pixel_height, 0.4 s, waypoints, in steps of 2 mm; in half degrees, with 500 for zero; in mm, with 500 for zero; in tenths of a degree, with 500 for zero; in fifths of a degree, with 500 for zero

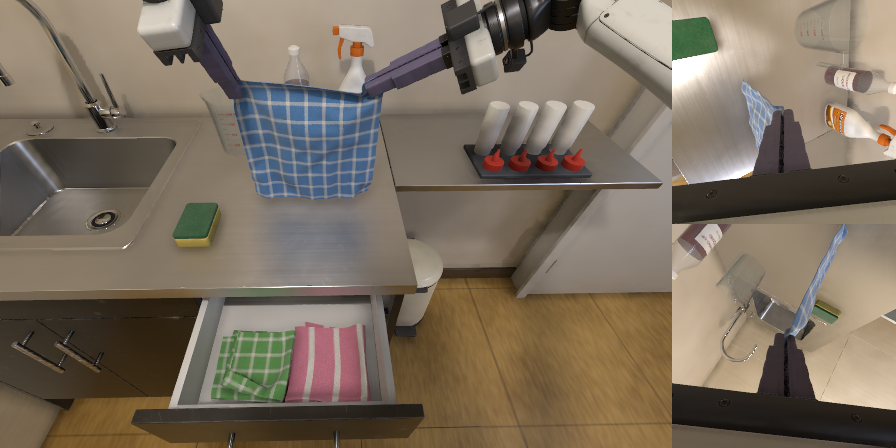R 61 200 501, -85 49 19, 1 37 -93, 2. L -163 202 497, 14 87 47, -1 -47 88, 2. Base. Head 0 46. Camera 1370, 0 72 70, 100 0 0

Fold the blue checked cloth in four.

R373096577499500500498 L234099575499500501498 B500500500 E500500
